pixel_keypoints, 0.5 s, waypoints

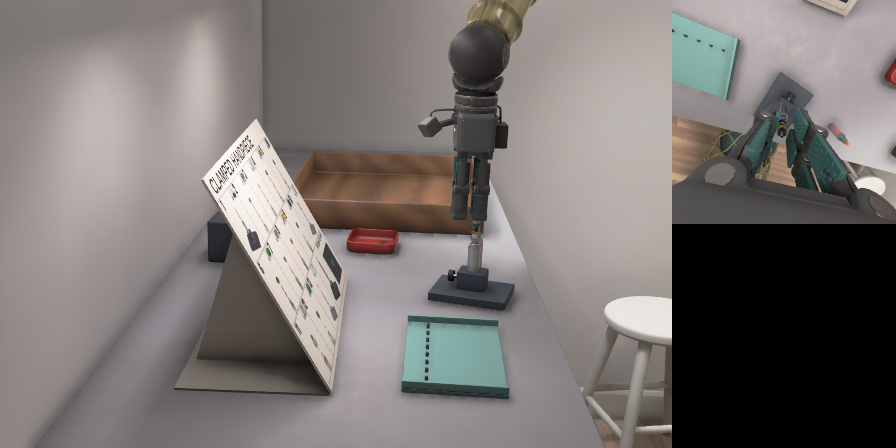R 204 -28 1355, -2 96 29, 5 -29 96, 19. Camera 497, 2 -96 -28

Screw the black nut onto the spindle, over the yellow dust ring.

R641359493648478500624472486
